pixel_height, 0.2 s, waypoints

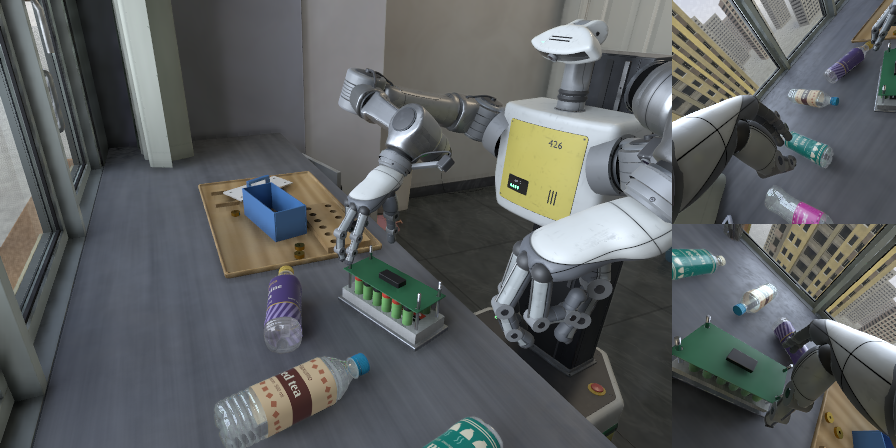R 66 405 743, -2 100 -4, -79 -4 -61, 104, tips 9 -10 133, 26 112 135, 7 111 136, -11 44 71. L 207 289 361, 0 100 0, 100 0 -3, 24, tips 15 -31 134, 26 -70 135, 7 -71 136, -11 -43 71. Base. Camera 521, 0 43 90, 100 0 0

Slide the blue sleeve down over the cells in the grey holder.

R353235117501502499500t500499501i500500501m500500500r500500500 L543327233500500500499t500500500i500500500m500500500r500500500 B500500500
